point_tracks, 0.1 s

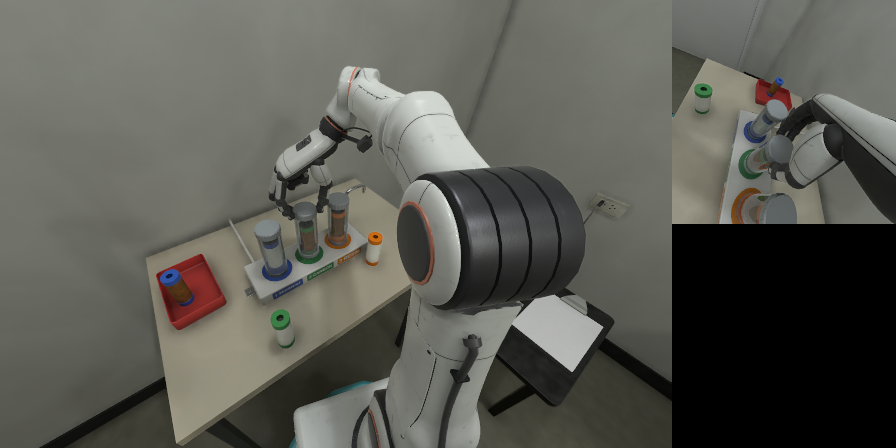R -80 -40 644, 1 74 68, -98 13 -13, 52, tips 21 30 177, 34 102 178, 9 103 178, -14 60 80, -31 60 72. Camera 609, 0 -74 -67
0: (298.8, 165.3, 0.562)
1: (317.6, 205.7, 0.648)
2: (289.5, 209.1, 0.639)
3: (0.021, 0.030, 0.177)
4: (0.034, 0.102, 0.178)
5: (0.009, 0.103, 0.178)
6: (-0.014, 0.060, 0.080)
7: (-0.031, 0.060, 0.072)

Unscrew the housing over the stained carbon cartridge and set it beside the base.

0: (298.6, 164.7, 0.564)
1: (314.1, 204.6, 0.651)
2: (292.5, 209.7, 0.636)
3: (0.024, 0.069, 0.165)
4: (0.032, 0.082, 0.173)
5: (0.008, 0.083, 0.172)
6: (-0.014, 0.061, 0.080)
